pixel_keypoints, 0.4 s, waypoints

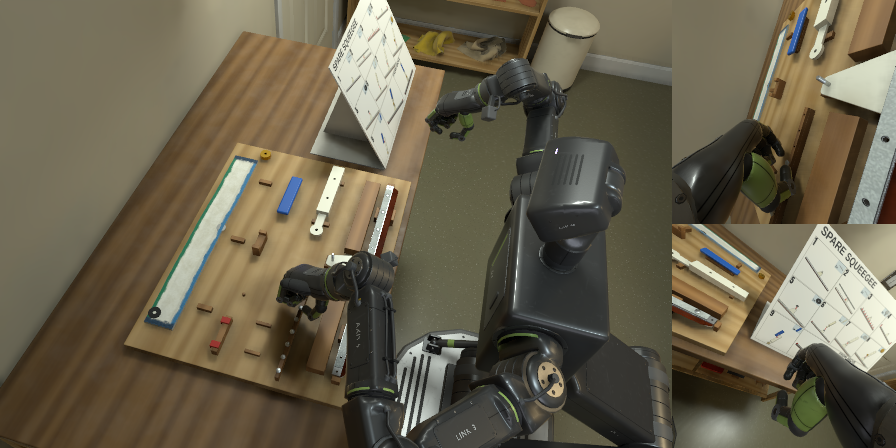R 258 -206 1249, -4 61 79, -89 -38 25, 7, tips 17 31 106, 18 63 108, 6 43 74, -10 40 66, -22 39 60. L -73 163 1014, -32 75 57, 70 60 -40, 5, tips 18 -33 106, 18 -62 108, 6 -43 74, -9 -40 66, -21 -39 60. Base. Camera 945, 4 -61 -79

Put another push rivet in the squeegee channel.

R619307500614372499601364501t500500500i500500500m500500500r500500500l500500499 L480560502465631503458621501t500498500i500503500m500500500r500500499l499500499 B500500500
